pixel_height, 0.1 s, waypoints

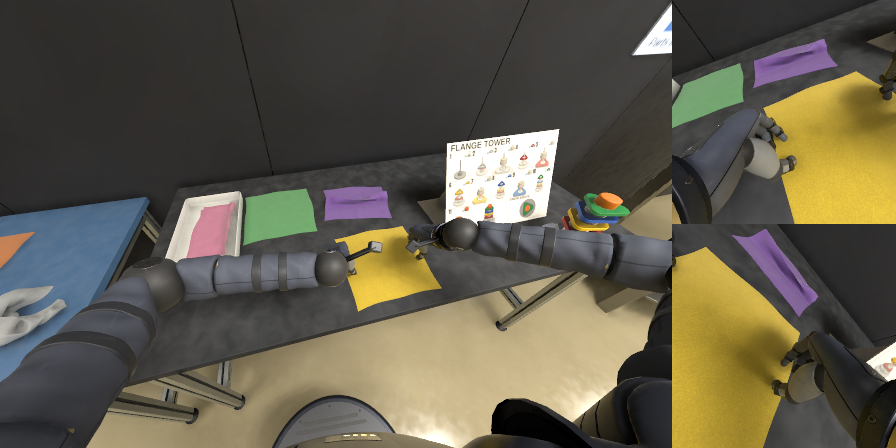R 249 565 425, 8 100 1, -25 1 97, 13, tips 15 29 124, 15 70 126, 6 44 74, -10 41 66, -21 39 60. L 47 565 372, 37 93 8, 25 -1 -97, 14, tips 15 -29 124, 15 -72 126, 6 -43 74, -10 -40 66, -21 -40 59. Base. Head -8 46. Camera 581, 0 72 70, 100 0 0

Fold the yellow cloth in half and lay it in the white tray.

R415252013499500500492t500504500i501491499m500500500r500500500l500500500 L351267012499500500493t500497500i500508499m500500500r500499500l500500499 B500500500 E504500
